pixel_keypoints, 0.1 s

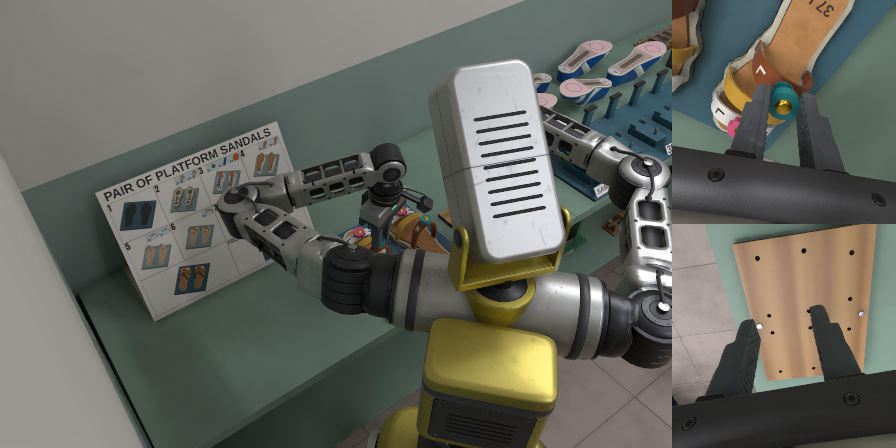R 352 -82 1366, 3 71 70, -64 -53 56, 40. L 95 29 1307, -2 69 72, -58 58 -57, 22. Base. Camera 1060, -3 -71 -70

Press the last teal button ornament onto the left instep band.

R663380500 L547464507541528511545520502 B500500500
